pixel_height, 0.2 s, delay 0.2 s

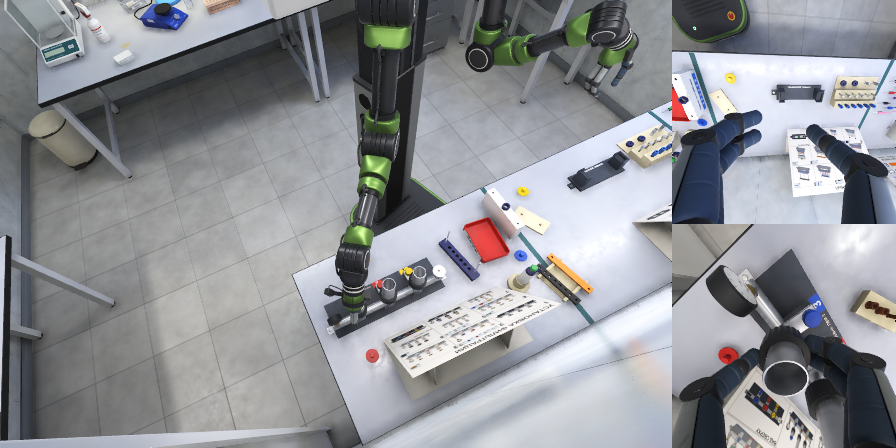R -52 1104 314, 1 100 1, 11 -2 99, 48, tips 0 -34 145, 12 30 146, -12 32 147. L 715 832 878, 17 98 -11, 92 -12 36, 48, tips 0 33 145, 12 -32 147, -12 -32 146. Base. Camera 1218, -9 87 48, 99 10 0

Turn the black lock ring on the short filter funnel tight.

R356306115500497501506t500497500i500504500m500504500 L604085387500500500501t500500500i500500500m500499500 B500500500
